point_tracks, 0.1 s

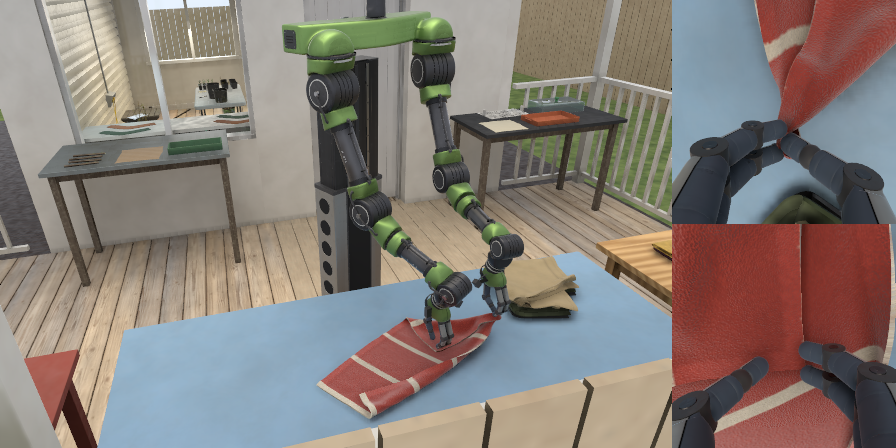R 316 360 1512, 6 91 42, 45 34 -82, 26, tips 0 -22 145, 12 21 146, -12 21 146. L 515 281 1557, 14 98 17, -41 -10 91, 0, tips 0 6 142, 12 -6 144, -12 -6 144. Base. Camera 1857, -4 -89 -45
0: (437.0, 306.2, 1.462)
1: (431.5, 334.4, 1.530)
2: (440.7, 342.3, 1.493)
3: (0.000, -0.022, 0.145)
4: (0.012, 0.021, 0.146)
5: (-0.012, 0.021, 0.146)
10: (492.1, 274.4, 1.537)
11: (493.0, 309.4, 1.566)
12: (497.4, 311.0, 1.548)
13: (0.000, 0.006, 0.142)
14: (0.012, -0.006, 0.144)
15: (-0.012, -0.006, 0.144)
base: (0.000, 0.000, 0.000)

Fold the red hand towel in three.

0: (438.4, 309.9, 1.464)
1: (431.7, 336.6, 1.537)
2: (441.0, 345.1, 1.500)
4: (0.012, 0.022, 0.146)
10: (492.0, 274.4, 1.537)
11: (492.9, 309.3, 1.566)
12: (497.4, 311.0, 1.548)
13: (0.000, -0.012, 0.132)
14: (0.012, 0.007, 0.137)
15: (-0.012, 0.009, 0.138)
